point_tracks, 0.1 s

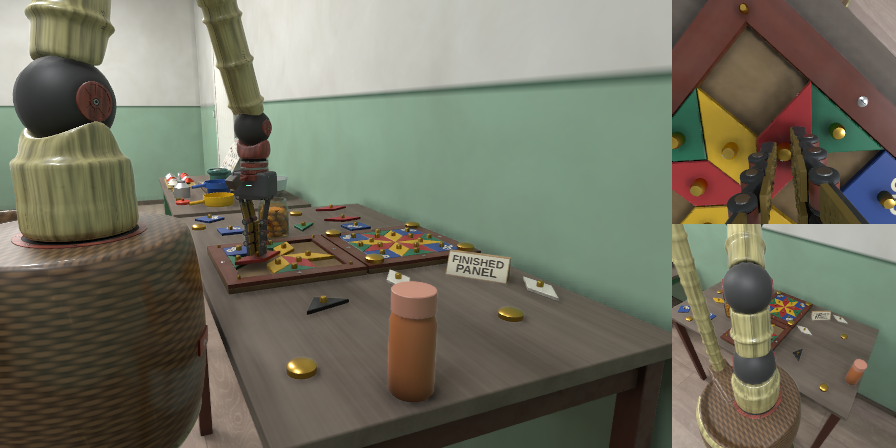R -185 54 1137, 1 97 23, -91 -9 39, 12. Base. Camera 371, 0 -97 -23
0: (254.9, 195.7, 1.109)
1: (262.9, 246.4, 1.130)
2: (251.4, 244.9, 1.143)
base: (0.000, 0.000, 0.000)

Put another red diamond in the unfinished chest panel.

0: (255.2, 196.1, 1.110)
1: (261.0, 246.4, 1.134)
2: (253.8, 245.5, 1.142)
